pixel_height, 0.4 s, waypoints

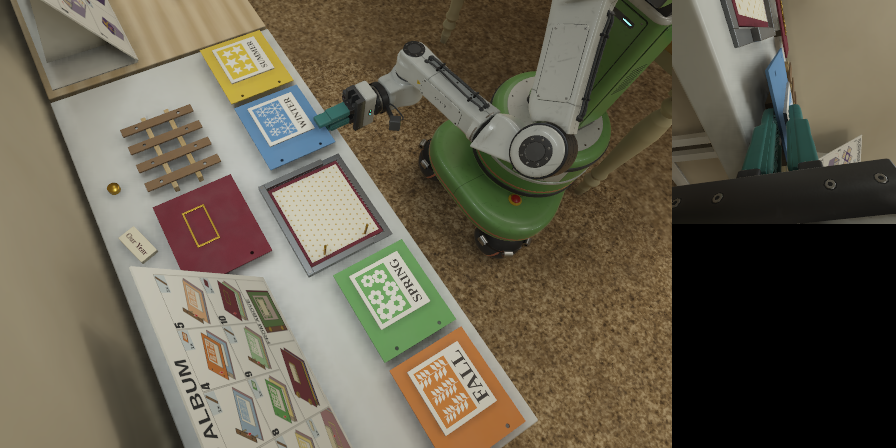R 15 751 592, -86 5 -50, -4 -100 -3, 12. Base. Camera 773, 6 90 43, 100 -6 0

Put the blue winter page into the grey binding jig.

R320123023500500500488 B500500500
